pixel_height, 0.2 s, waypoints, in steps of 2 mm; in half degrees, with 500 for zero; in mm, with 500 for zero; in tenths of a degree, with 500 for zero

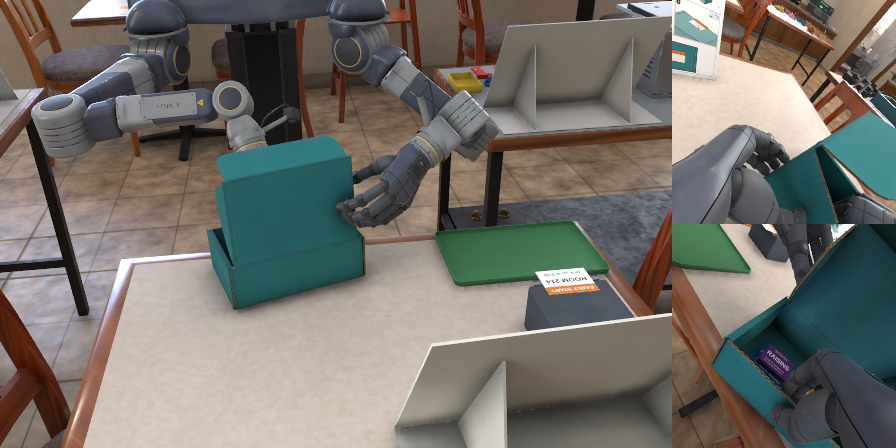R -124 620 1079, 0 100 0, 54 0 -84, 0, tips 16 40 124, 20 53 125, 5 51 125, -12 48 122, -27 49 109. L -1 522 1002, -89 44 15, 8 -18 98, 53, tips 14 -13 125, 21 -80 126, 4 -81 125, -12 -80 122, -27 -78 109. Base. Camera 1428, -2 50 87, 100 4 0

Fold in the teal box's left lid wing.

R280225403500500500500t503534481i499480490m500491494r500495498l500500500 L345195453506502503483t501494499i500505499m500504499r500500500l500503500 B500500500
